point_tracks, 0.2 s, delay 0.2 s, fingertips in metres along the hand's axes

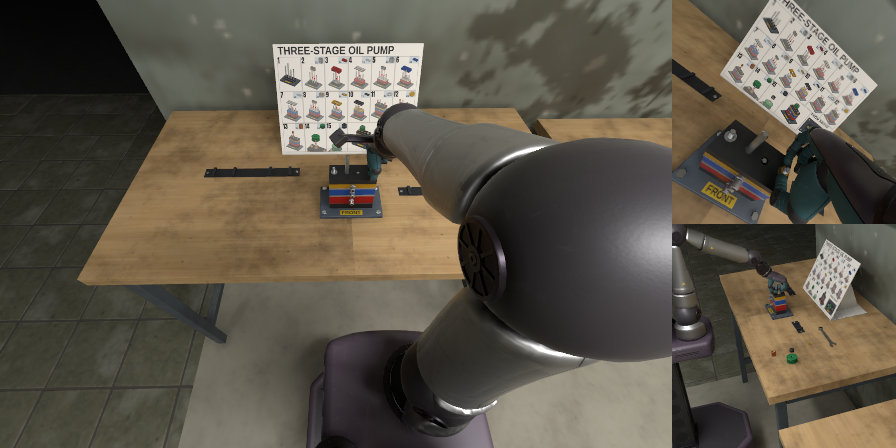R 88 -128 674, 0 58 82, -2 -82 58, 7, tips 19 32 106, 18 62 107, 7 45 69, -10 42 62, -22 40 56. Camera 594, 0 -57 -82
0: (376.6, 130.1, 0.575)
1: (371.1, 175.3, 0.666)
2: (370.0, 167.7, 0.681)
3 thumb: (0.019, 0.032, 0.106)
4 index: (0.018, 0.062, 0.107)
5 middle: (0.007, 0.045, 0.069)
6 ring: (-0.010, 0.042, 0.062)
7 little: (-0.022, 0.040, 0.056)

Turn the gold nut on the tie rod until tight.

0: (376.8, 130.0, 0.575)
1: (371.1, 174.5, 0.667)
2: (370.2, 168.2, 0.680)
3 thumb: (0.009, 0.035, 0.106)
4 index: (0.028, 0.057, 0.107)
5 middle: (0.007, 0.045, 0.068)
6 ring: (-0.010, 0.042, 0.061)
